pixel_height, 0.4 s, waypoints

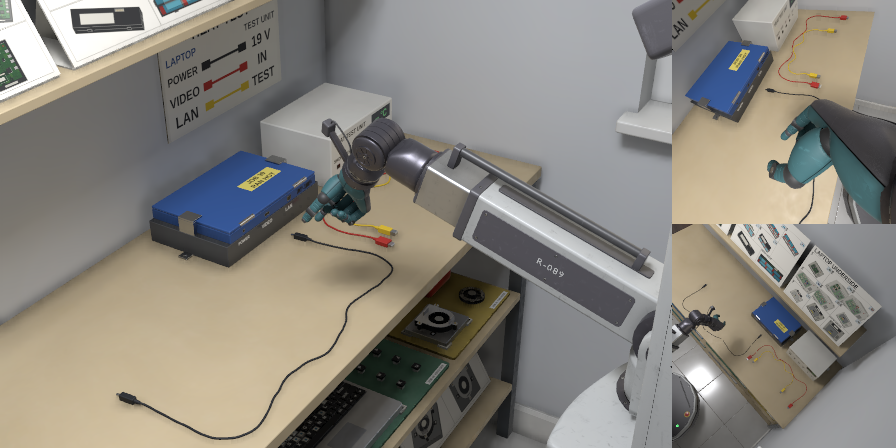R -56 868 1505, -72 69 -6, 38 46 80, 18, tips 15 21 122, 15 74 123, 7 36 87, -9 32 78, -19 32 71. Base. Camera 1074, -1 51 86, 100 2 0

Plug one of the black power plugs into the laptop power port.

R256261170512504486499t500500500i499500500m500500500r500500499l501500500 B500500500
